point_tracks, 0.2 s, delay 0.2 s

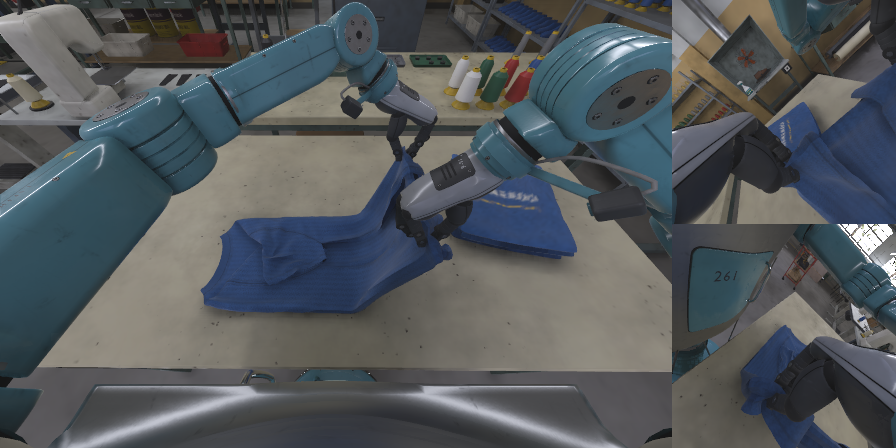R 126 21 336, 11 59 80, -99 6 10, 3, tips 15 27 124, 21 44 123, 4 45 124. L 145 -140 451, 14 58 80, -99 8 11, 2, tips 14 -31 125, 21 -48 125, 2 -47 126. Base. Head 0 54. Camera 531, 0 -58 -81
0: (439.9, 177.1, 0.240)
1: (426.8, 236.8, 0.335)
2: (411.2, 237.7, 0.337)
3: (0.015, 0.027, 0.124)
4: (0.021, 0.044, 0.123)
5: (0.004, 0.045, 0.124)
10: (416.6, 90.8, 0.354)
11: (401.8, 154.2, 0.452)
12: (412.8, 153.0, 0.449)
13: (0.014, -0.031, 0.125)
14: (0.021, -0.048, 0.125)
15: (0.002, -0.047, 0.126)
base: (0.000, 0.000, 0.000)
head: (0.000, 0.948)

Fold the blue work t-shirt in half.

0: (439.4, 177.2, 0.240)
1: (425.7, 237.0, 0.335)
2: (412.0, 237.7, 0.337)
3: (0.018, 0.054, 0.115)
4: (0.018, 0.028, 0.114)
5: (0.005, 0.038, 0.120)
10: (416.1, 90.7, 0.354)
11: (402.0, 154.1, 0.452)
12: (412.2, 153.0, 0.449)
13: (0.018, -0.063, 0.112)
14: (0.019, -0.028, 0.114)
15: (0.005, -0.037, 0.120)
base: (-0.005, 0.090, -0.001)
head: (-0.002, 0.948)
